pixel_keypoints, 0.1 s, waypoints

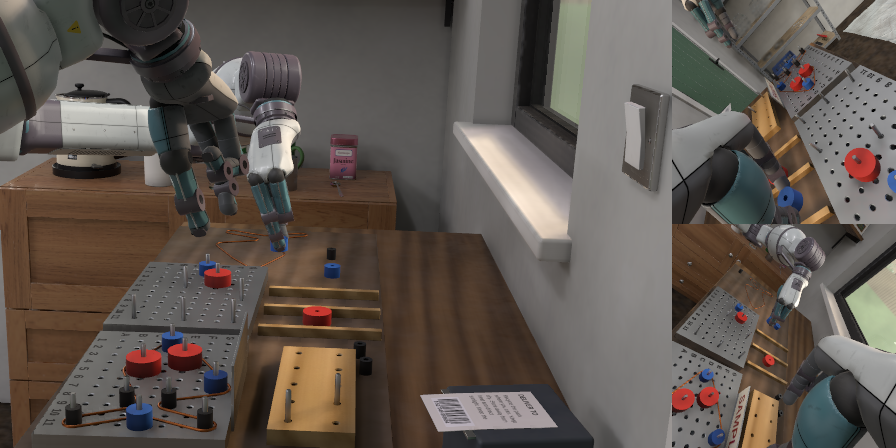R -126 -18 919, 17 96 23, 27 -27 92, 32, tips 21 22 153, 21 95 155, 8 54 92. L -84 16 1338, 17 96 22, -2 -22 98, 10, tips 21 -36 153, 23 -77 155, 9 -55 79. Camera 463, 4 -97 -25

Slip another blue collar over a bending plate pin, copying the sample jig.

R351299500367482503386465498i500500500m500500500 L394414448411535445410540451t500492498i501506498m500500500
